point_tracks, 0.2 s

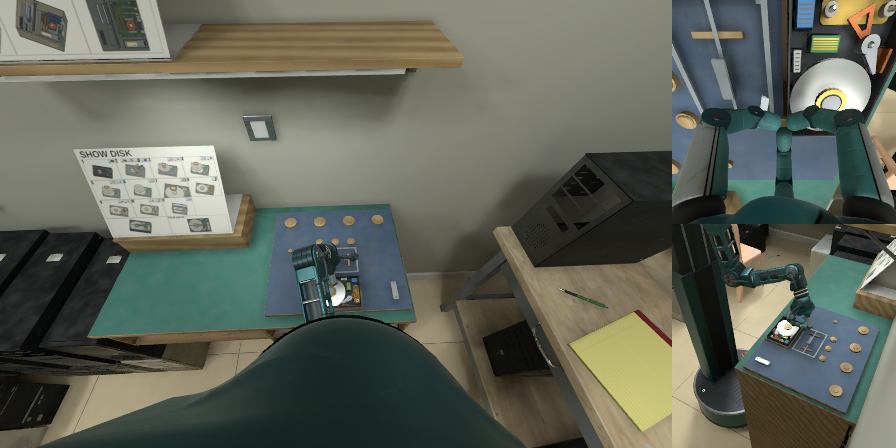R -37 171 817, -1 58 81, -47 72 -52, 8, tips 0 -13 136, 10 6 136, -10 6 136. Base. Head 7 54. Camera 1673, 0 -59 -81
0: (322.9, 257.0, 0.720)
1: (326.1, 270.2, 0.825)
2: (322.1, 276.9, 0.810)
3: (0.000, -0.013, 0.136)
4: (0.010, 0.006, 0.136)
5: (-0.010, 0.006, 0.136)
base: (0.000, 0.000, 0.000)
head: (0.122, 0.943)

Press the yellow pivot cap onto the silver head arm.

0: (334.8, 267.0, 0.701)
1: (336.4, 279.9, 0.804)
2: (333.1, 285.9, 0.792)
3: (0.000, -0.011, 0.135)
4: (0.008, 0.005, 0.135)
5: (-0.008, 0.005, 0.135)
